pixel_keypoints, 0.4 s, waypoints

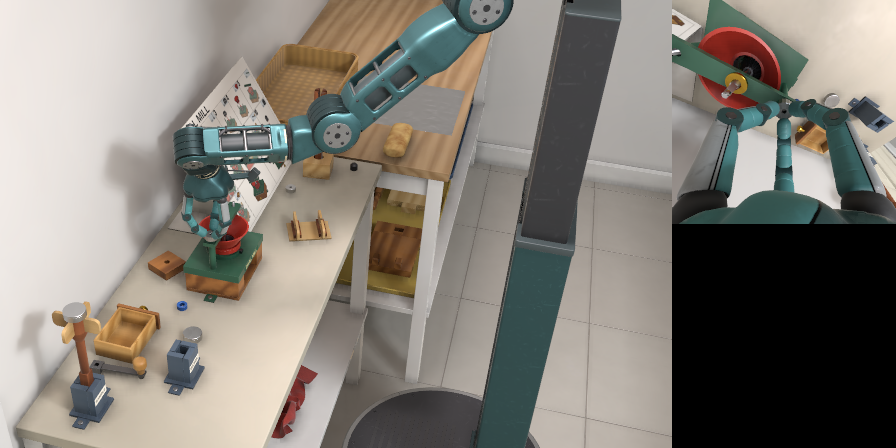R -256 10 1789, -4 82 58, -25 55 -80, 14, tips 0 -16 153, 13 8 152, -13 8 152. Base. Camera 1229, 4 -81 -58

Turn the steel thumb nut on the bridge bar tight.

R372428497373497496376508499t500501500i500500500m500501501 B500500500
